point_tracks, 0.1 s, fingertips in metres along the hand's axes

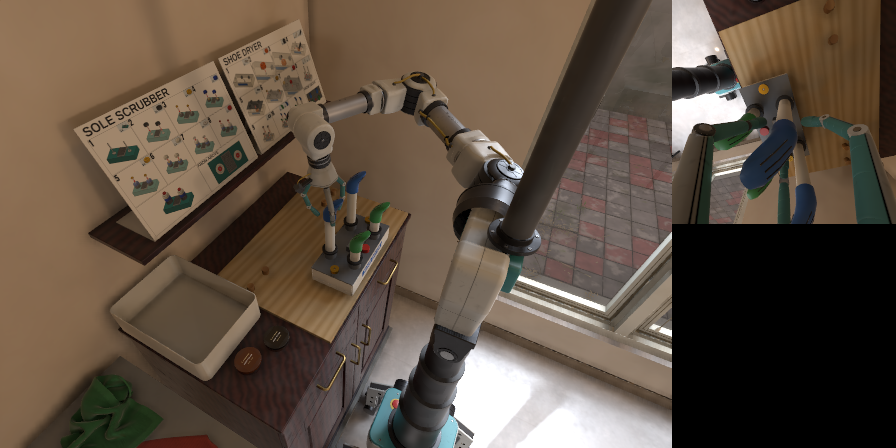R -20 -29 1117, 11 65 75, -26 -71 65, 60, tips 0 -36 199, 32 18 200, -32 18 199. Base. Camera 1019, 0 -72 -69
0: (323.1, 184.3, 1.027)
1: (331.8, 223.0, 1.091)
2: (325.2, 204.3, 1.143)
3 thumb: (0.000, -0.036, 0.199)
4 index: (0.032, 0.018, 0.200)
5 middle: (-0.032, 0.018, 0.199)
base: (0.000, 0.000, 0.000)

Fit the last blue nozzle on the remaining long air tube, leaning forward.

0: (324.0, 178.2, 1.010)
1: (332.8, 218.0, 1.074)
2: (325.9, 199.1, 1.127)
4 index: (0.031, 0.018, 0.199)
5 middle: (-0.031, 0.018, 0.199)
